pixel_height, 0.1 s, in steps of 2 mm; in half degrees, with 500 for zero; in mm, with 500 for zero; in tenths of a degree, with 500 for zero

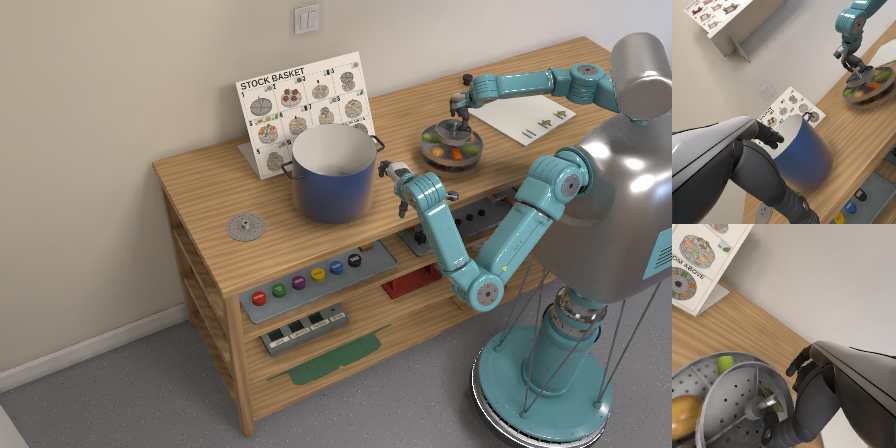R 419 1164 1641, 0 100 3, -19 -3 98, 38, tips 15 10 113, 15 82 114, 6 44 74. L 177 1036 1159, -11 94 32, 31 34 -89, 96, tips 15 12 123, 21 -106 124, 4 -106 125. Base. Camera 2128, 2 70 71, 100 -3 0

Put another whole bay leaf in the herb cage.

R455121482500500500500t500500500i500499500m500500500 L393192546 B500500500
